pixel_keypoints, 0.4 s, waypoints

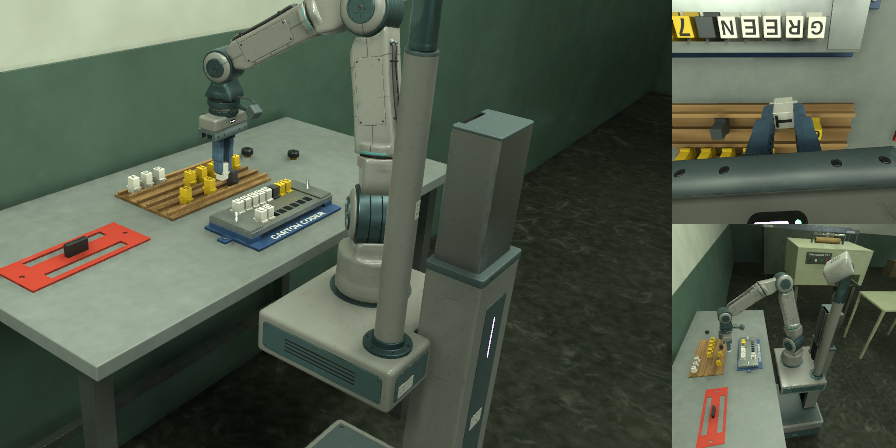R -249 -130 1663, -8 90 43, -51 34 -79, 19. Base. Camera 723, 7 -90 -43

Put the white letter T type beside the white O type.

R413342485411417483413424486 B500500500
